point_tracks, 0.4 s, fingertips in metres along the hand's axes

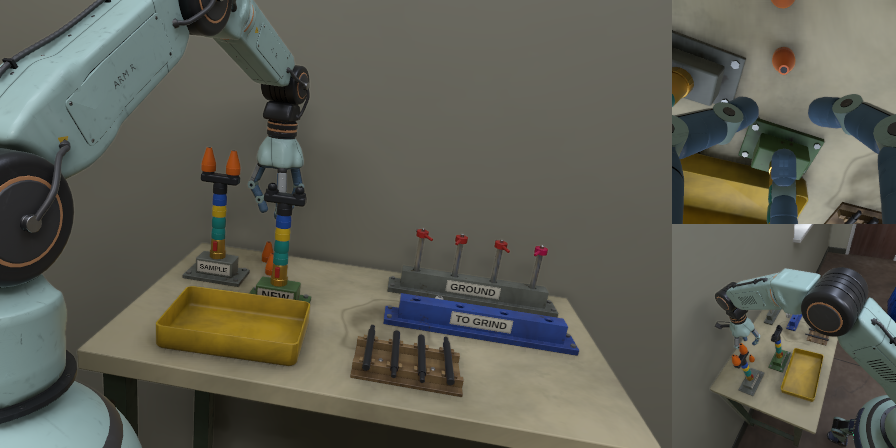R -122 -32 1091, -10 95 31, 95 18 -25, 38, tips 0 -27 147, 23 13 147, -23 13 147. Base. Camera 469, 10 -95 -31
0: (279.8, 150.0, 1.054)
1: (262.9, 205.0, 1.099)
2: (288.7, 209.9, 1.084)
3 thumb: (0.000, -0.027, 0.147)
4 index: (0.023, 0.013, 0.147)
5 middle: (-0.023, 0.013, 0.147)
base: (0.000, 0.000, 0.000)

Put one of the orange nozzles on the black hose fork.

0: (276.9, 183.1, 1.080)
1: (259.8, 235.8, 1.122)
2: (286.6, 239.9, 1.115)
3 thumb: (0.000, -0.028, 0.147)
4 index: (0.023, 0.014, 0.147)
5 middle: (-0.024, 0.013, 0.147)
